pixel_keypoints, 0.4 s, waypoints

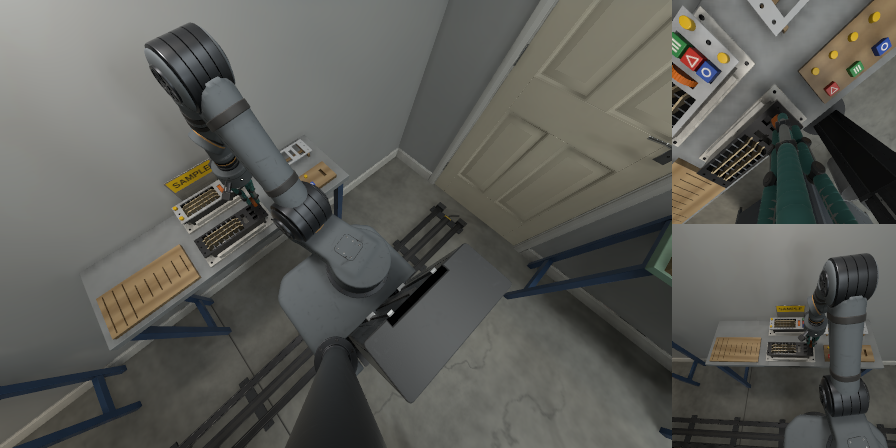R -304 -92 816, 1 42 91, 75 -60 27, 19. Base. Camera 799, 0 -42 -91

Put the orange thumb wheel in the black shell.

R390451480403482486408476480 B500500500
